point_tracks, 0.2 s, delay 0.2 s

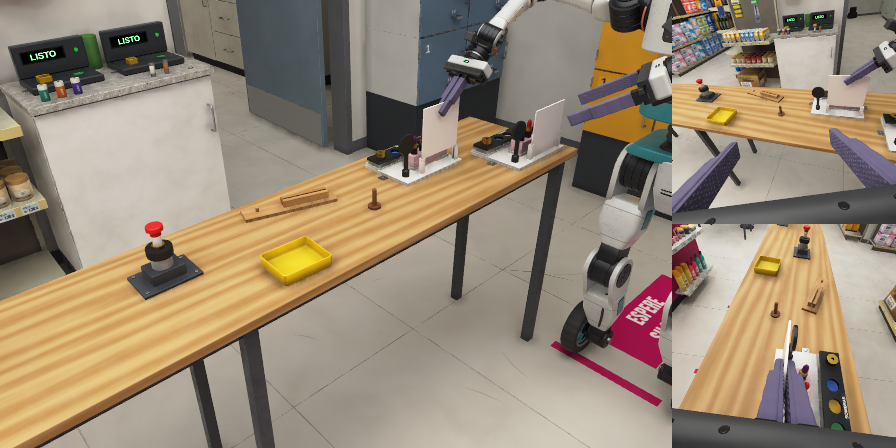R 299 -323 1592, -55 84 -5, -64 -37 68, 3. L 504 -240 1152, -74 24 63, 48 -46 75, 128. Base. Camera 1531, -4 -86 -51
0: (462.7, 74.7, 1.598)
1: (443.3, 110.4, 1.584)
2: (437.1, 108.4, 1.600)
10: (642.9, 83.2, 1.077)
11: (584.9, 96.0, 1.207)
12: (573.9, 118.2, 1.097)
base: (0.000, 0.000, 0.000)

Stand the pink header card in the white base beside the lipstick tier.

0: (462.7, 76.4, 1.600)
1: (442.9, 111.9, 1.587)
2: (437.5, 110.2, 1.601)
10: (642.9, 83.4, 1.077)
11: (584.9, 96.1, 1.207)
12: (573.9, 118.3, 1.097)
